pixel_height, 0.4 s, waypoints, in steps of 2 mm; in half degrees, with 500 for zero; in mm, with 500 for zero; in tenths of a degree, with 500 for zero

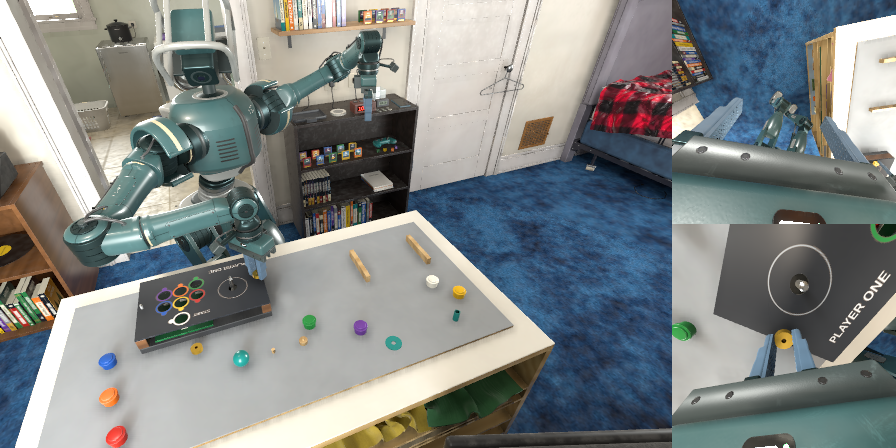R -216 634 676, 0 100 1, -86 0 51, 23. L 95 401 1200, 0 100 0, -3 0 -100, 110. Base. Camera 1573, -1 58 81, 100 2 0

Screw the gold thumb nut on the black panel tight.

R256271470500499500511 L366110586 B500500500
